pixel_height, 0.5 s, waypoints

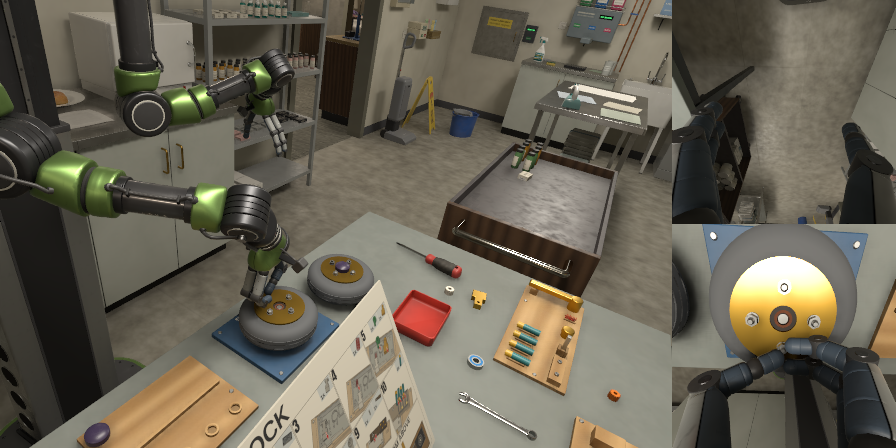R -72 573 667, 0 100 0, -43 0 -90, 0, tips 0 -8 129, 12 10 131, -12 6 129. L -161 454 1223, 9 99 10, -79 1 61, 126, tips 0 75 145, 12 -74 147, -12 -74 147. Base. Camera 648, 6 50 86, 99 -12 0

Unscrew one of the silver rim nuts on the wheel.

R266299074497357495500t500505497i500495497m500499499 L262140193 B500500500
